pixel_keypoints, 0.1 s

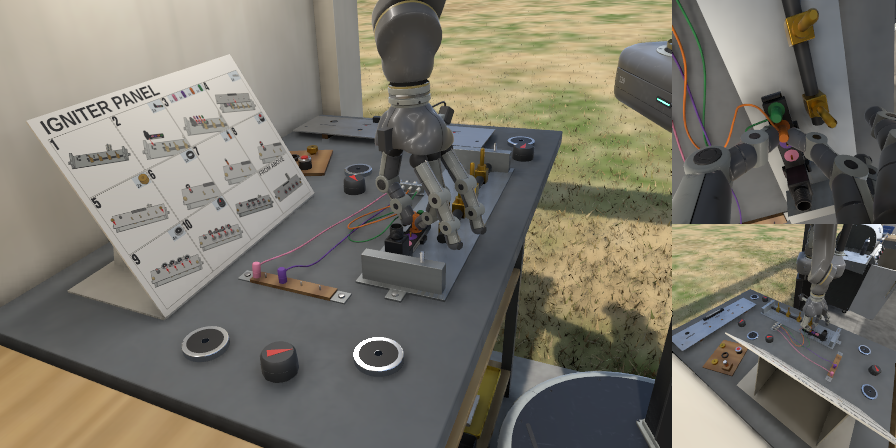R 124 -14 847, 10 91 40, 68 23 -70, 4, tips 0 -16 175, 30 94 176, 0 11 178, -30 95 176. Base. Camera 428, -8 -89 -46

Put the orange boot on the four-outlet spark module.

R574384506574491504582495508t500527486i500500500m500459474r500500500 B500500500
